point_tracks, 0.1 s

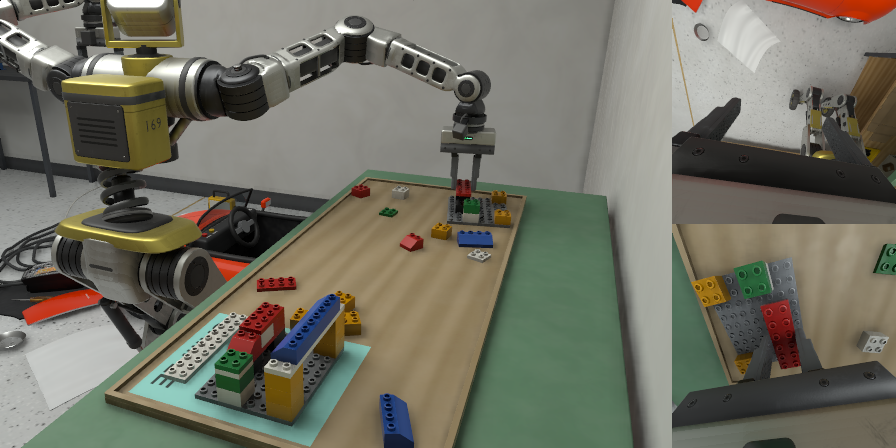R 279 -88 1253, 0 93 37, -98 -7 18, 31. L -633 -409 1564, 0 93 37, 92 14 -35, 110. Base. Camera 1272, 0 -93 -37
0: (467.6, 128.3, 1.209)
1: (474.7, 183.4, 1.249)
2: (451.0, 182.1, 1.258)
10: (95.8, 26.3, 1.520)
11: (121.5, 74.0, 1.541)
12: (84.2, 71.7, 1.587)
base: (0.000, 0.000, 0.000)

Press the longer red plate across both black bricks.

0: (468.0, 132.3, 1.218)
1: (467.9, 186.6, 1.261)
2: (458.6, 186.0, 1.264)
10: (95.8, 26.3, 1.519)
11: (121.4, 74.0, 1.541)
12: (84.2, 71.6, 1.587)
